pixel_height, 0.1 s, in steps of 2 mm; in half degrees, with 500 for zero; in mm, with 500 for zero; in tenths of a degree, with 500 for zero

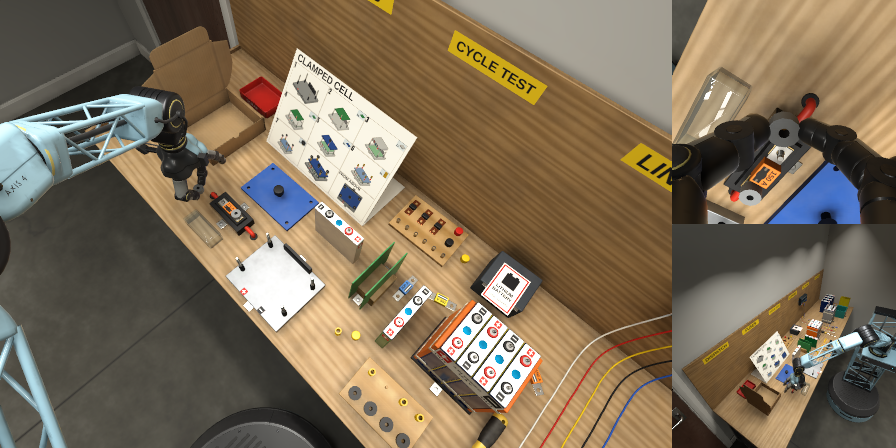R -335 837 527, 0 100 -1, 21 1 98, 20, tips 0 -23 176, 30 95 176, 0 21 178, -30 101 174. Base. Camera 1712, 4 89 45, 100 -4 0

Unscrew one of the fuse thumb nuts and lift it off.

R187187428500509500485t500511496i500500500m500482493r500497501 B500500500
